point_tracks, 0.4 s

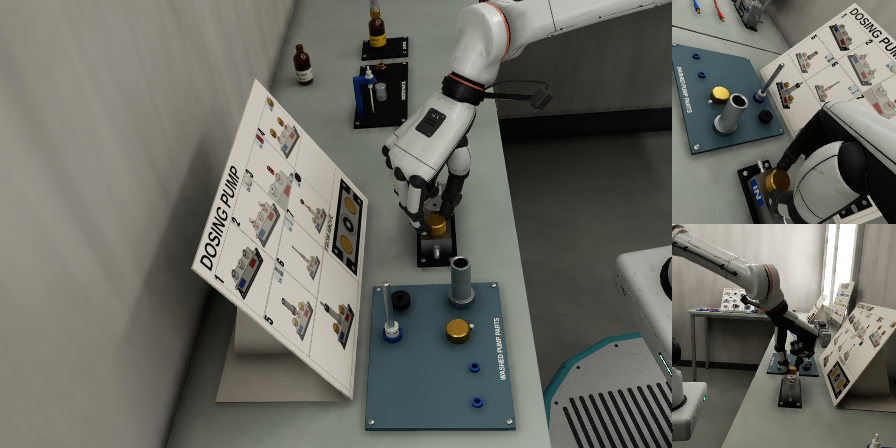R 156 -8 1090, 13 75 65, -81 46 -37, 12, tips 16 41 176, 22 88 178, 9 62 93, -14 58 83, -30 58 75. Camera 793, -14 -75 -65
0: (431.5, 156.3, 1.011)
1: (442.0, 213.5, 1.096)
2: (426.4, 222.9, 1.084)
3: (0.016, 0.041, 0.176)
4: (0.022, 0.088, 0.178)
5: (0.009, 0.062, 0.093)
6: (-0.014, 0.058, 0.083)
7: (-0.030, 0.058, 0.075)

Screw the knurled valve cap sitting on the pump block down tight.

0: (431.2, 155.6, 1.011)
1: (438.8, 215.0, 1.093)
2: (428.3, 220.1, 1.087)
3: (0.026, 0.070, 0.167)
4: (0.026, 0.063, 0.168)
5: (0.009, 0.063, 0.090)
6: (-0.014, 0.060, 0.080)
7: (-0.030, 0.059, 0.073)
